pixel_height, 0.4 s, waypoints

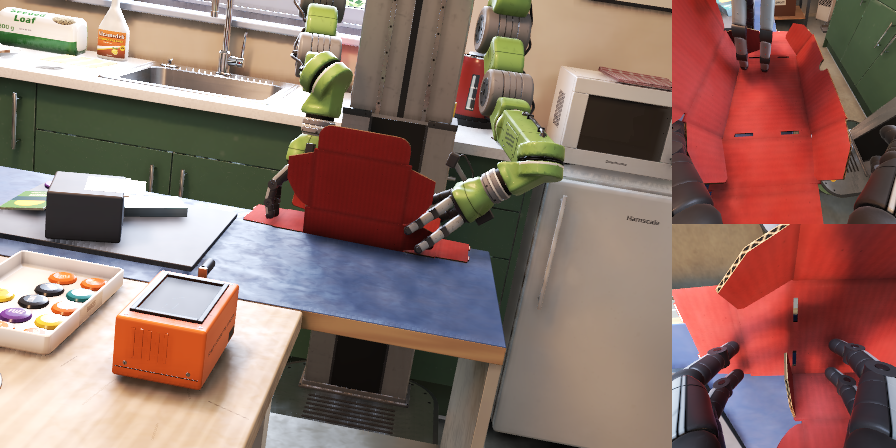R 2 432 1431, -3 98 -17, 98 0 -18, 99, tips 18 -57 146, 18 58 146, -18 57 147, -18 -57 147. L 211 427 1439, -74 65 19, 25 0 97, 126, tips 18 101 127, 18 -103 128, -18 -102 129, -18 102 129. Base. Camera 452, 4 29 96, 99 -14 0

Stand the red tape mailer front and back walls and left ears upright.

R301222006501501504502t500502500i500504502m500500500r500499500 L409228026505493520500t500499501i500501500m500500500r500500500 B500500500
